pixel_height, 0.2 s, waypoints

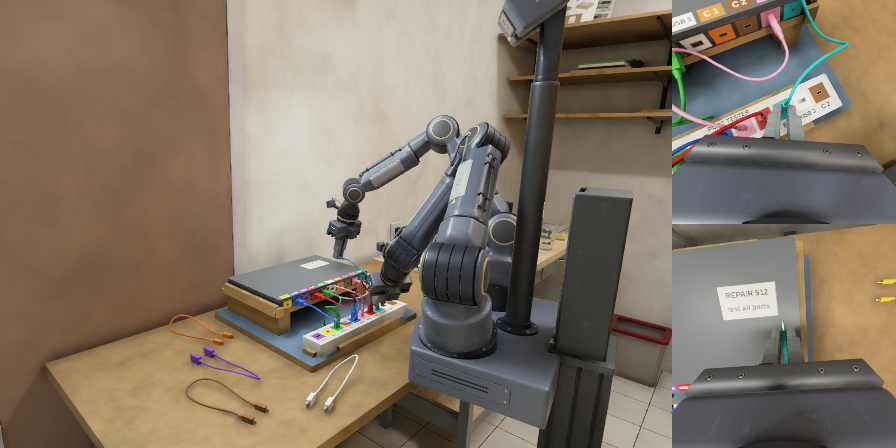R 16 388 1347, -19 97 18, 69 0 72, 9. L 133 461 1134, -17 79 59, 96 -1 29, 9. Base. Camera 543, 0 21 98, 100 -2 0

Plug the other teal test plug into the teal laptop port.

R337253155500500500491 L379304070496500499491 B500500500
